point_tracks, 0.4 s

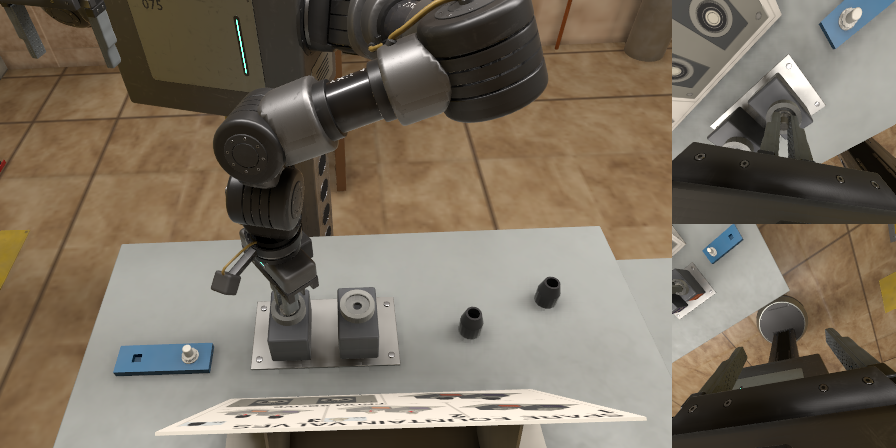R -357 -234 730, 4 68 73, -96 -18 22, 110. L -71 109 764, 4 68 73, -62 -56 55, 12. Base. Camera 1581, -4 -68 -73
0: (32.0, -40.8, 0.642)
1: (113.7, 56.2, 0.716)
2: (31.9, 46.0, 0.744)
10: (274.9, 245.0, 0.676)
11: (279.1, 292.6, 0.773)
12: (291.7, 306.8, 0.755)
base: (0.000, 0.000, 0.000)

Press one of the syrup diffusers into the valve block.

0: (32.2, -40.9, 0.643)
1: (113.8, 56.1, 0.716)
2: (32.1, 45.9, 0.744)
10: (274.2, 242.6, 0.672)
11: (276.4, 288.3, 0.772)
12: (293.4, 307.5, 0.749)
